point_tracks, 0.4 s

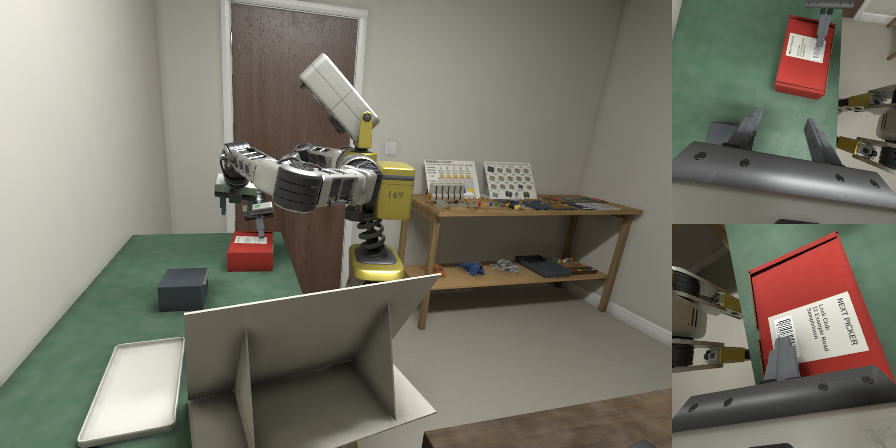R -279 40 1364, 18 92 -34, -98 15 -12, 0. L -290 -37 1064, -21 66 72, 98 10 19, 60. Base. Camera 517, 6 -96 -28
0: (256.9, 204.7, 1.405)
1: (263.0, 233.3, 1.365)
2: (257.7, 234.2, 1.363)
10: (236.0, 179.7, 0.977)
11: (249.5, 211.7, 1.072)
12: (221.2, 208.9, 1.056)
base: (0.000, 0.000, 0.000)

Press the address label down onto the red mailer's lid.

0: (256.8, 199.9, 1.409)
1: (265.1, 228.1, 1.371)
2: (255.8, 229.6, 1.367)
10: (235.9, 180.0, 0.977)
11: (249.4, 212.0, 1.072)
12: (221.2, 209.2, 1.056)
